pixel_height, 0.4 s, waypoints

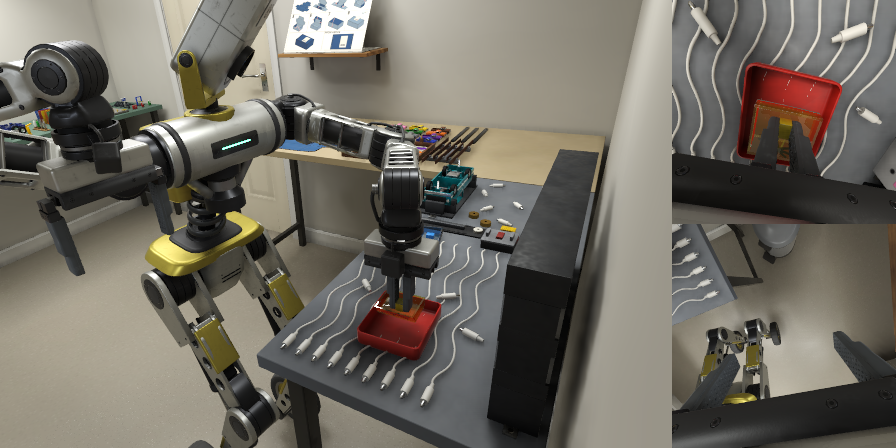R -289 252 483, 0 100 0, -63 0 -78, 110. L 81 456 599, 0 100 0, 87 0 -49, 13. Base. Camera 510, -3 45 89, 100 7 0

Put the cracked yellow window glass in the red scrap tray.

R122243258 L400315024500500500496 B500500500
